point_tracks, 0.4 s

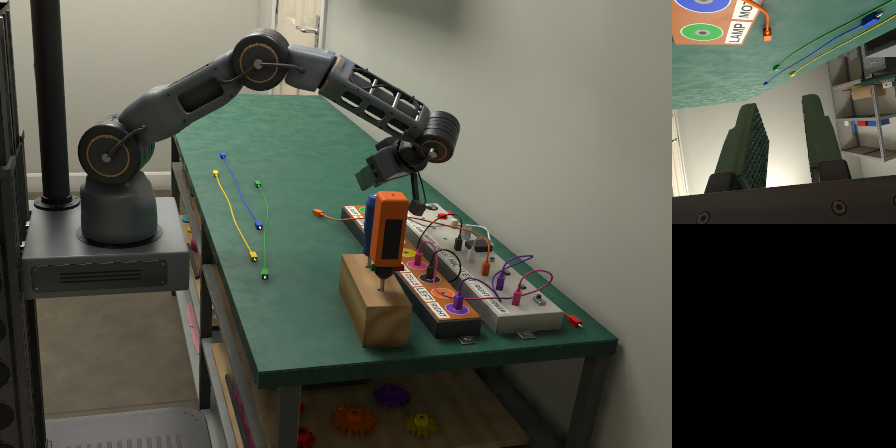R 67 -90 1472, -61 35 71, -69 21 -70, 28. Base. Camera 576, 8 -93 -36
0: (410.9, 151.9, 1.387)
1: (376.9, 175.1, 1.489)
2: (360.9, 179.2, 1.455)
base: (0.000, 0.000, 0.000)

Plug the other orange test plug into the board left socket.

0: (385.5, 173.1, 1.439)
1: (354.8, 185.5, 1.546)
2: (337.6, 189.0, 1.515)
